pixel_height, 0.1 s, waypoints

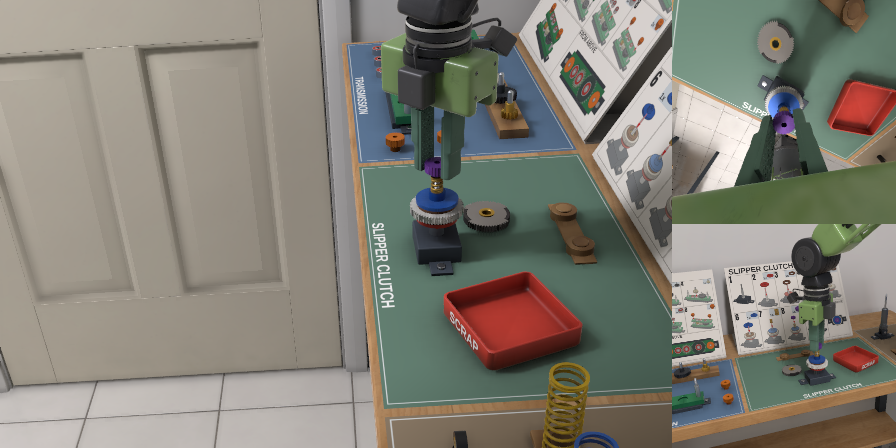R 83 437 791, 0 100 0, 73 0 -69, 24. Camera 534, -3 53 85, 100 6 0

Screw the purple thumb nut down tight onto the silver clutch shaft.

R436171098500499500488
